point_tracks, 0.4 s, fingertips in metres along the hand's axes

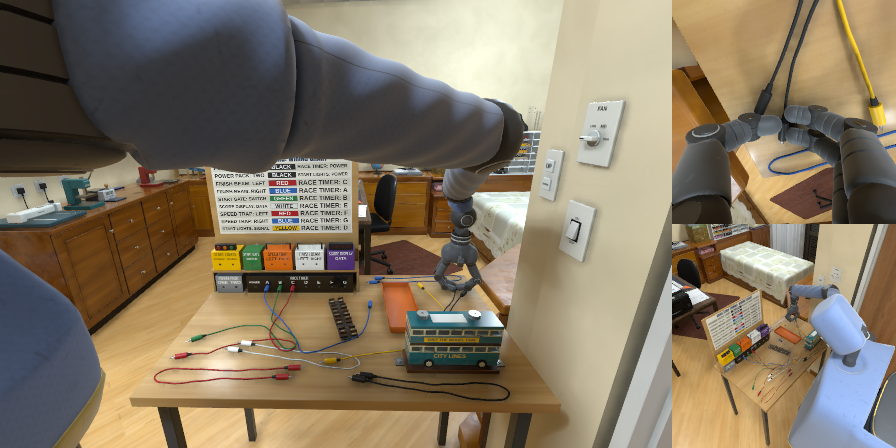R 406 220 1058, 5 93 38, -93 -9 35, 3, tips 0 -14 159, 15 10 160, -15 13 161. Base. Camera 556, -2 -95 -31
0: (457.8, 256.5, 1.013)
1: (458.1, 288.3, 1.054)
2: (450.8, 287.2, 1.062)
3 thumb: (0.000, -0.014, 0.159)
4 index: (0.015, 0.010, 0.160)
5 middle: (-0.015, 0.013, 0.161)
base: (0.000, 0.000, 0.000)

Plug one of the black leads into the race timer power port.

0: (457.5, 244.5, 0.988)
1: (457.7, 277.4, 1.029)
2: (451.1, 276.6, 1.036)
3 thumb: (0.000, -0.004, 0.153)
4 index: (0.015, 0.003, 0.155)
5 middle: (-0.015, 0.005, 0.157)
